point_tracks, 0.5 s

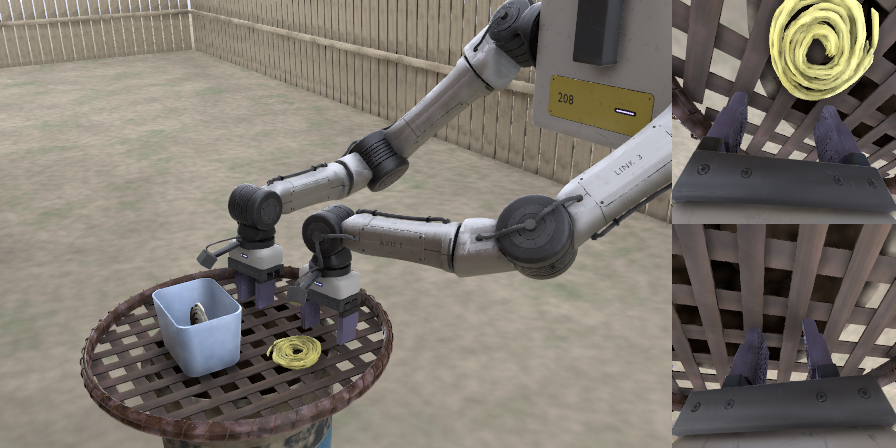R -149 133 1297, -3 95 32, -75 -23 62, 38. L -13 174 1183, -3 95 31, -75 -23 62, 70. Camera 1052, -3 -93 -38
0: (254.5, 233.5, 1.259)
1: (265.5, 299.2, 1.279)
2: (244.1, 289.9, 1.315)
10: (329.1, 259.3, 1.145)
11: (307.8, 317.1, 1.211)
12: (347.4, 334.0, 1.155)

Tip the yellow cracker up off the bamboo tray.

0: (259.9, 237.5, 1.243)
1: (269.7, 304.2, 1.262)
2: (251.9, 293.0, 1.304)
10: (327.1, 266.3, 1.123)
11: (311.2, 325.8, 1.184)
12: (335.6, 341.1, 1.137)
